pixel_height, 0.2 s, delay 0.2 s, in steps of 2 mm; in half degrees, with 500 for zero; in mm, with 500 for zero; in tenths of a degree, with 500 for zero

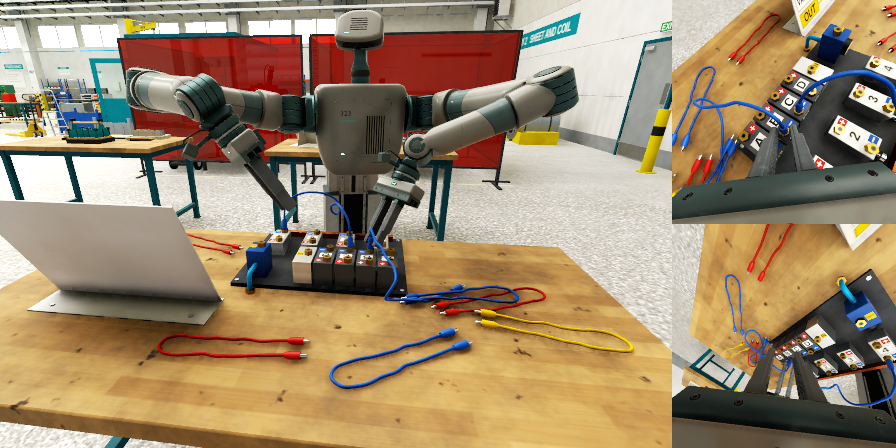R -107 230 723, 57 82 5, -43 24 87, 34. L 96 365 831, -44 84 -31, -57 1 82, 22. Base. Camera 1327, 0 36 93, 100 0 0

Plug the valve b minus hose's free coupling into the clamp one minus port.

R285203548500500500500 L379226498500499500500 B500500500
